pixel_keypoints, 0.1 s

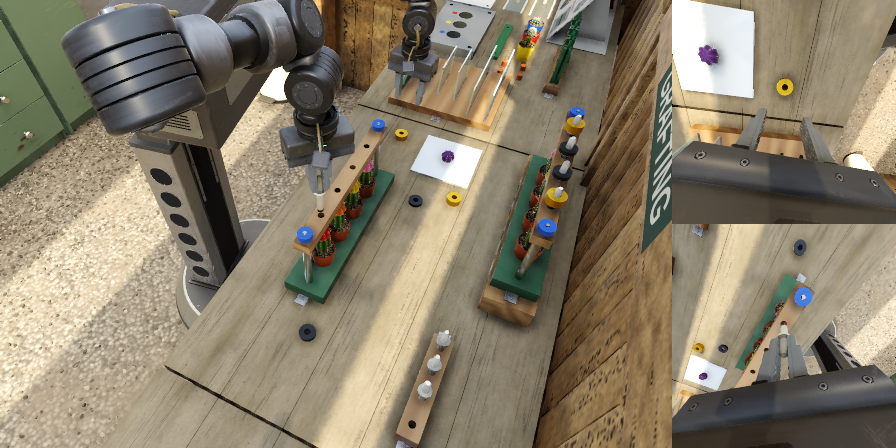R -29 -72 815, 0 63 78, -95 25 -20, 11. L 187 -329 1195, 0 62 78, -86 -40 32, 48. Camera 847, 0 -63 -78

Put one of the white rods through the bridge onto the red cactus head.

R481363510489440507478444510 L577245500
